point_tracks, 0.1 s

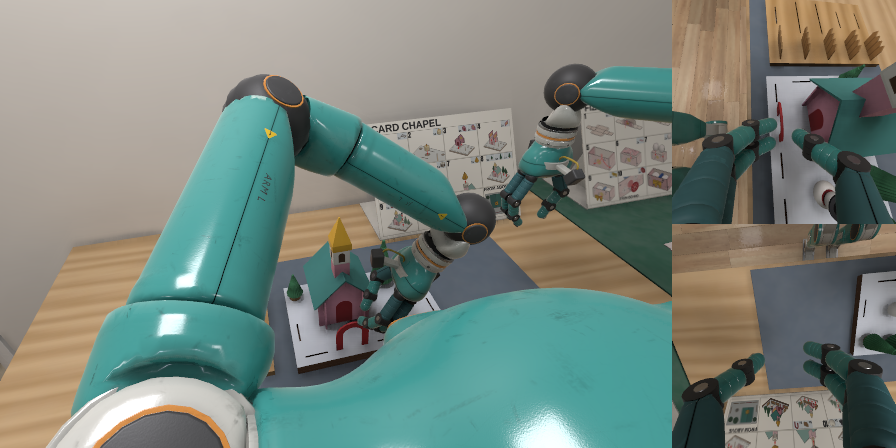R 372 -20 717, 3 81 58, -98 14 -15, 42, tips 0 -30 145, 12 29 147, -12 29 147. L 56 150 634, -54 67 51, -10 -65 75, 16, tips 0 17 145, 12 -16 147, -12 -16 147. Base. Camera 1429, -3 -82 -58
0: (547.0, 155.1, 0.648)
1: (542.5, 210.2, 0.722)
2: (513.7, 214.6, 0.713)
3: (0.000, -0.030, 0.145)
4: (0.012, 0.029, 0.147)
5: (-0.012, 0.029, 0.147)
10: (413.4, 268.2, 0.573)
11: (366.1, 302.6, 0.648)
12: (369.7, 320.1, 0.620)
13: (0.000, 0.017, 0.145)
14: (0.012, -0.016, 0.147)
15: (-0.012, -0.016, 0.147)
base: (0.000, 0.000, 0.000)

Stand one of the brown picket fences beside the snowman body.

0: (546.9, 155.1, 0.648)
1: (542.4, 210.2, 0.722)
2: (513.5, 214.6, 0.713)
10: (407.1, 273.6, 0.547)
11: (362.6, 304.8, 0.631)
12: (362.6, 323.3, 0.603)
